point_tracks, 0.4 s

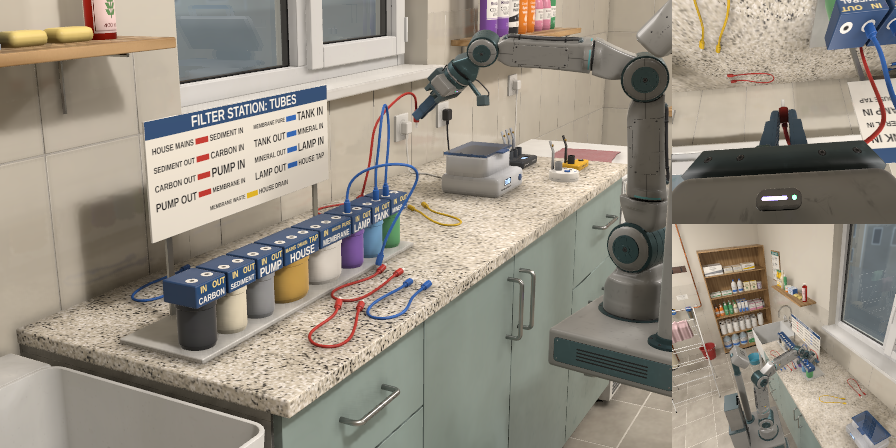R 201 -264 2172, -59 59 55, -52 24 -82, 13. Base. Camera 1523, -2 -96 -26
0: (452.7, 78.5, 2.107)
1: (422.3, 111.6, 2.185)
2: (416.2, 113.5, 2.159)
base: (0.000, 0.000, 0.000)

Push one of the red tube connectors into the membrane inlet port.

0: (481.9, 76.2, 2.099)
1: (449.3, 109.9, 2.173)
2: (445.7, 111.0, 2.157)
